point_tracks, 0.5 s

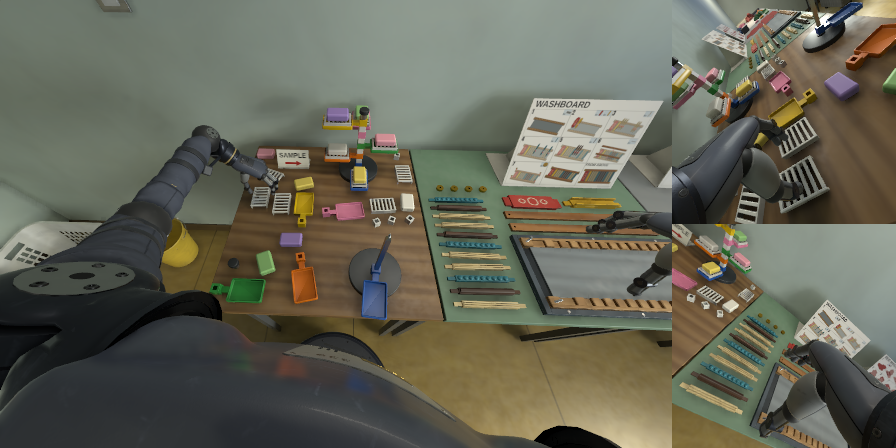R 498 58 400, 0 54 84, 6 -84 54, 96, tips 15 -12 123, 21 106 124, 4 106 125, -13 107 122, -28 104 102. L -261 -118 786, 1 57 82, -100 1 0, 65, tips 15 -6 124, 24 -87 125, 7 -87 125, -10 -40 66, -21 -39 59. Base. Head 18 57. Camera 1468, 0 -54 -84
0: (709.1, 218.1, 0.298)
1: (635.8, 287.8, 0.369)
2: (596.0, 227.6, 0.431)
3: (0.015, -0.012, 0.123)
4: (0.021, 0.106, 0.124)
5: (0.004, 0.106, 0.125)
6: (-0.013, 0.107, 0.122)
7: (-0.028, 0.104, 0.102)
10: (249.7, 162.2, 0.688)
11: (248.5, 189.6, 0.786)
12: (272.8, 189.3, 0.786)
13: (0.015, -0.006, 0.124)
14: (0.024, -0.087, 0.125)
15: (0.007, -0.087, 0.125)
16: (-0.010, -0.040, 0.066)
17: (-0.021, -0.039, 0.059)
base: (0.000, 0.000, 0.000)
head: (0.314, 1.001)

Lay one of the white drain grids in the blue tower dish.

0: (709.3, 218.2, 0.298)
1: (635.9, 287.9, 0.369)
2: (596.0, 227.7, 0.431)
10: (243.2, 160.4, 0.696)
11: (242.7, 186.8, 0.796)
12: (266.8, 186.4, 0.798)
